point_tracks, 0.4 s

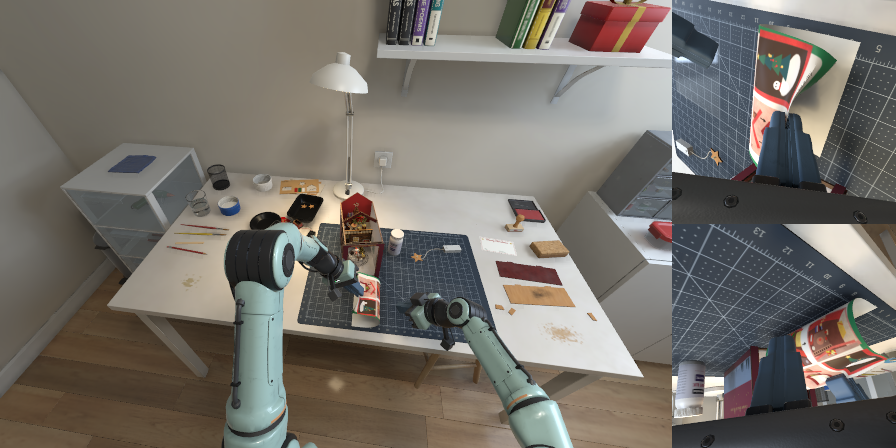R 195 247 824, -45 19 87, -74 46 -48, 0. L 69 204 850, 59 60 54, -80 35 49, 2. Camera 820, 0 -72 -69
0: (431.2, 310.0, 0.719)
1: (402.9, 304.7, 0.828)
2: (398.7, 308.8, 0.819)
10: (334.6, 270.0, 0.785)
11: (354.8, 290.8, 0.855)
12: (360.8, 289.2, 0.845)

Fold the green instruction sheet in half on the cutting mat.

0: (419.8, 305.6, 0.730)
1: (393.3, 300.9, 0.840)
2: (388.9, 305.0, 0.830)
10: (338.2, 278.5, 0.809)
11: (355.6, 298.2, 0.882)
12: (361.5, 296.9, 0.873)
